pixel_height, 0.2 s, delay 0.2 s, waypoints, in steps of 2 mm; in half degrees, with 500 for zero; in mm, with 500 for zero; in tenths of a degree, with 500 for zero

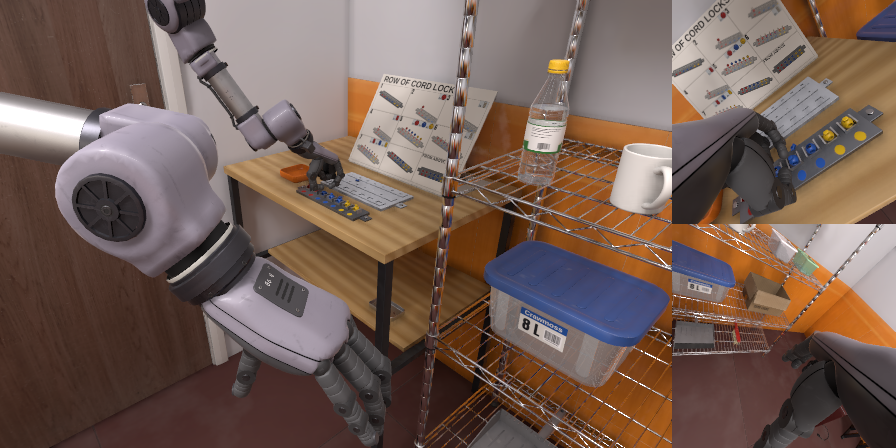R -29 303 274, 0 100 0, 100 0 -9, 96, tips 15 -12 123, 26 105 124, 5 106 125, -16 106 122, -40 102 103. L -32 432 1043, -1 100 0, -77 0 -64, 3, tips 16 -34 108, 22 -60 110, 5 -43 74, -11 -40 66, -27 -38 59. Base. Camera 1273, 0 45 89, 100 1 0

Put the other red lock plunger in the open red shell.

R306389484501500500500t500500500i500500500r500500500 L324186423501501499501t500500500i500501500m500500500r500500500l500500499 B500500500
